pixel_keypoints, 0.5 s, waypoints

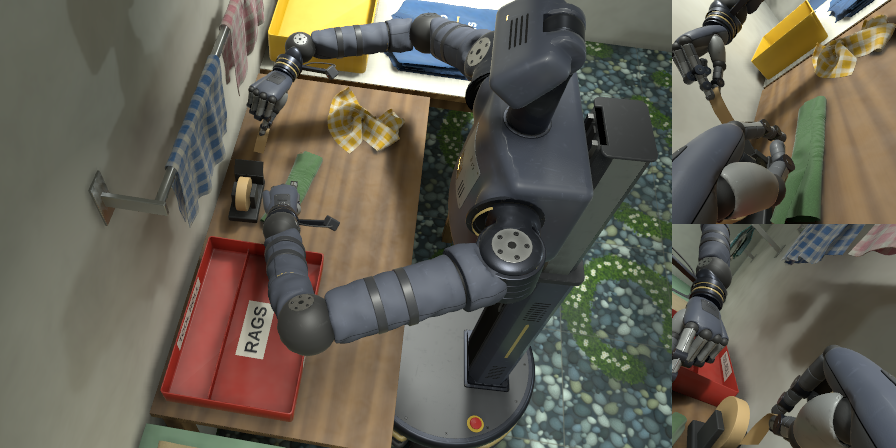R -168 -219 1507, -32 90 30, -32 20 -93, 0, tips 14 41 125, 16 52 126, 7 45 62, -10 43 56, -22 42 51. L -107 -27 1494, -5 31 95, 6 95 -31, 0, tips 32 -78 94, 29 -110 121, 5 -40 64, -10 -38 59, -22 -37 55. Base. Camera 2099, 3 -54 -84

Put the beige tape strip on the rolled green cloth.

R466294500443361502438360503t503519492i503482491m500500501r500500500l501499501 L452454500t500500500i500500500m500500500r500500500l500500500 B500500500
